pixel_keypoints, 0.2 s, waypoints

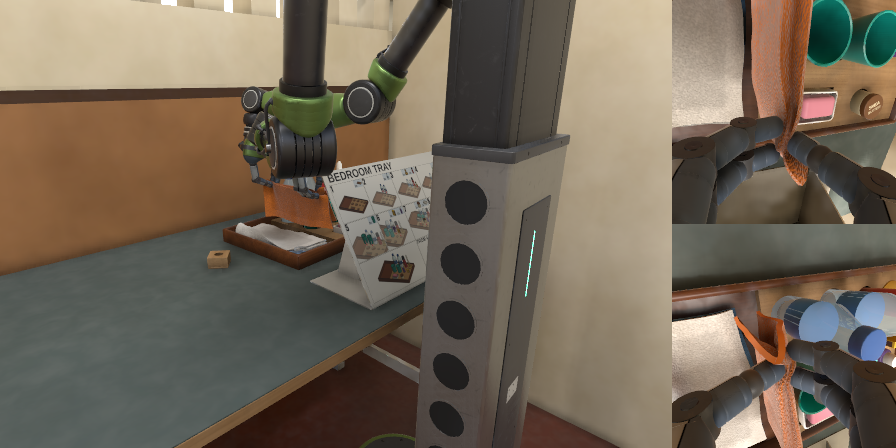R -193 -125 1312, 29 77 58, 60 -61 51, 1, tips 0 -8 142, 12 10 146, -12 10 145. L -57 -89 1197, 29 77 58, 61 -61 51, 3, tips 0 10 143, 12 -9 144, -12 -10 145. Base. Camera 448, 0 -95 -31

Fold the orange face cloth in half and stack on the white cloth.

R420390505435443506437440502t500514493i500485493m500486493 L462400500479455497476459501t500483491i500511495m500513494 B500500500
